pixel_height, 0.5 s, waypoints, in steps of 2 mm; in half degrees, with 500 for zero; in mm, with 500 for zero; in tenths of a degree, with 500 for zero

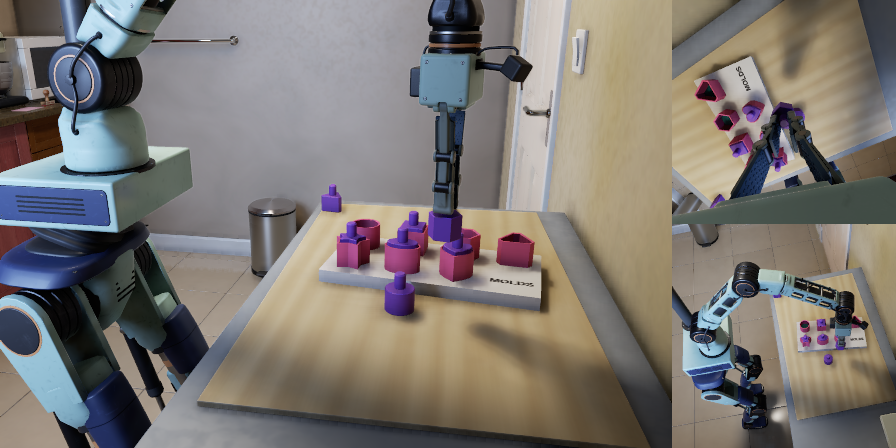R 144 216 737, 0 100 0, -41 0 -91, 15. Base. Camera 1251, 0 33 95, 100 1 0

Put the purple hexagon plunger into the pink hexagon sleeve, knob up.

R465181508500495500485 B500500500
